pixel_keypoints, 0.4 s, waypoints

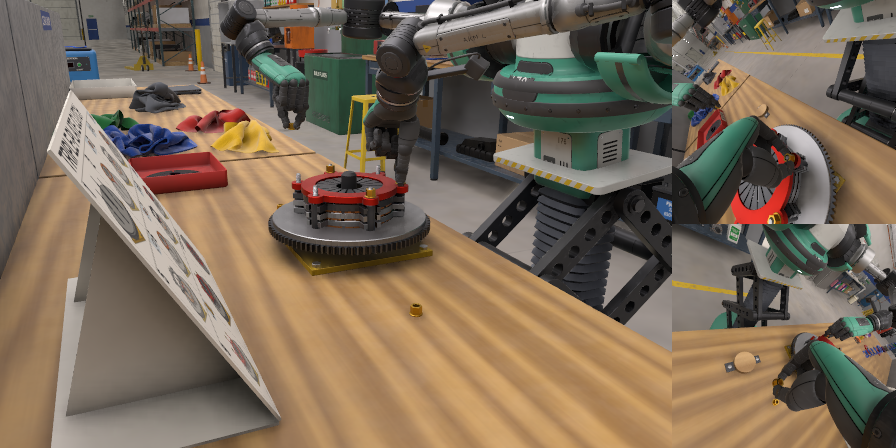R -90 -204 1155, 1 95 32, 88 14 -46, 1, tips 16 36 124, 16 59 126, 6 46 62, -10 43 56, -22 42 51. L 100 -77 902, 1 94 33, 4 33 -94, 1, tips 15 -37 124, 16 -60 126, 7 -45 63, -10 -43 56, -22 -42 51. Base. Camera 342, -1 -95 -32

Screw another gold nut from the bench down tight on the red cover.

R452254500451346499458347501t502515495i502484494m500500500r500500500l501499500 L564308503559426508566423498t500489496i502515495m500500500r500500500l501501501 B500500500
